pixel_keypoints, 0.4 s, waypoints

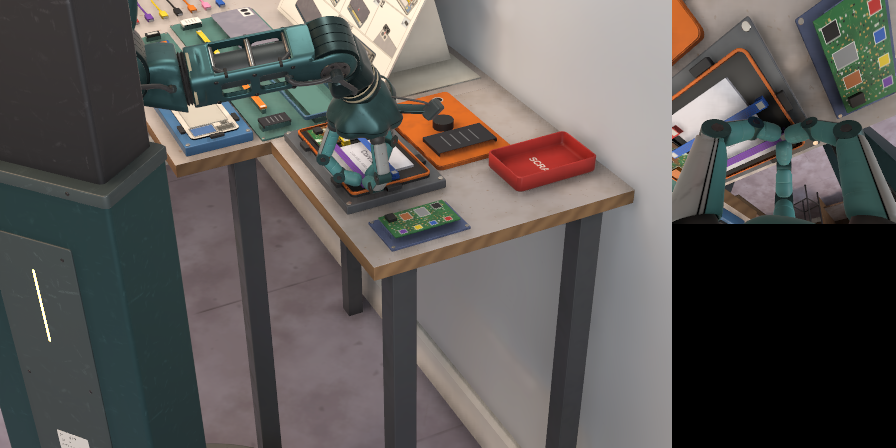R 41 -54 1540, 3 83 56, -59 47 -66, 8, tips 0 -13 137, 9 5 135, -11 7 137. Base. Camera 836, -4 -83 -56

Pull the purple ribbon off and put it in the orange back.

R527322499532433497525442500t500507495i493496494m510494493 B500500500
